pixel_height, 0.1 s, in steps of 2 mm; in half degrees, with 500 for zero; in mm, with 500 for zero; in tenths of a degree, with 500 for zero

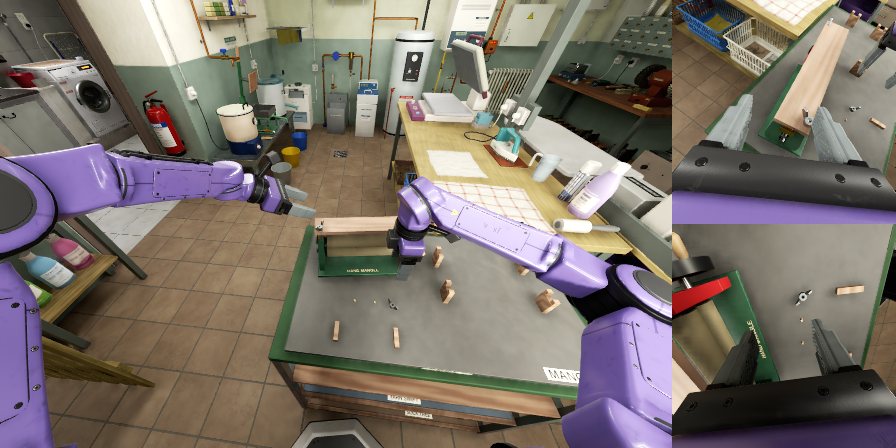R 166 479 350, 0 100 0, -3 0 -100, 62. L -84 391 488, 77 57 30, 36 0 -93, 70. Base. Camera 1499, 0 69 72, 100 0 0

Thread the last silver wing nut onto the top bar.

R398275496500476500500 L305204554 B500500500
